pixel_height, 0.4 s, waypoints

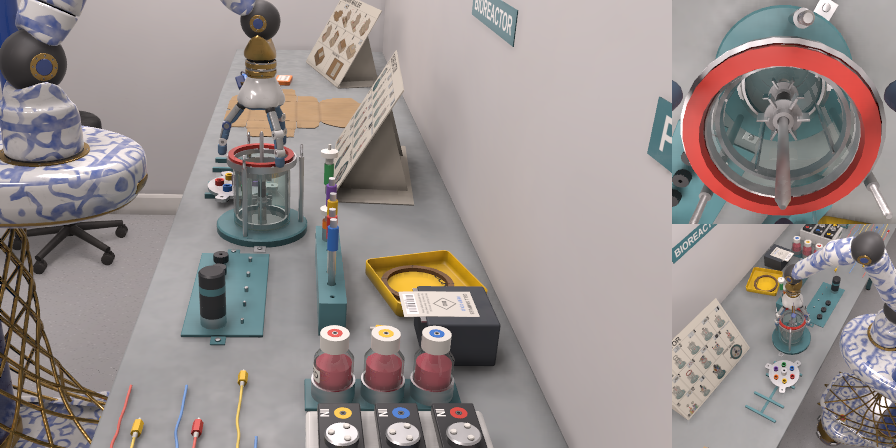R -133 495 1454, 0 100 0, 100 0 3, 138, tips 0 -77 147, 66 38 146, -66 38 147. Base. Camera 668, 1 41 91, 100 -3 0

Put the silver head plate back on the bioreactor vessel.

R261138193500497500466t500515499i481490500m517490500 B500500500
